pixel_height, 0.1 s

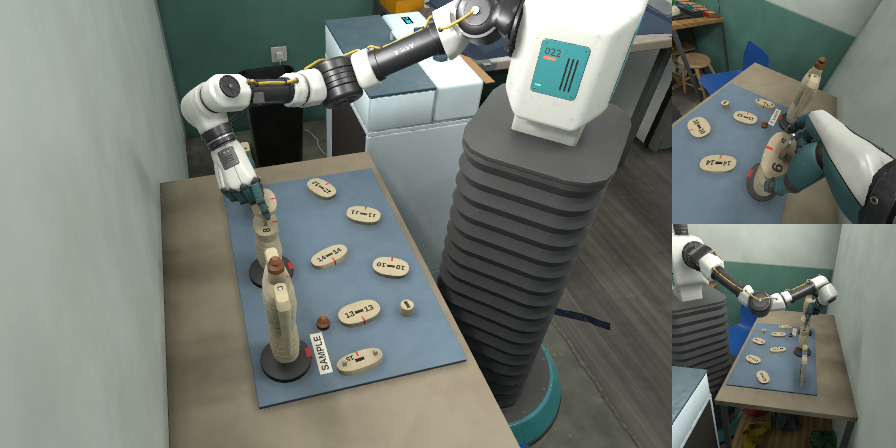R -154 744 877, 34 94 9, 27 -1 -96, 52, tips 15 1 125, 15 92 126, 6 45 63, -10 43 56, -22 42 51. Base. Camera 979, 0 68 73, 100 0 0

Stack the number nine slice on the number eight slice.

R262212200500500500485t500513501i501487501m500500500r499499501l501499501 B500500500
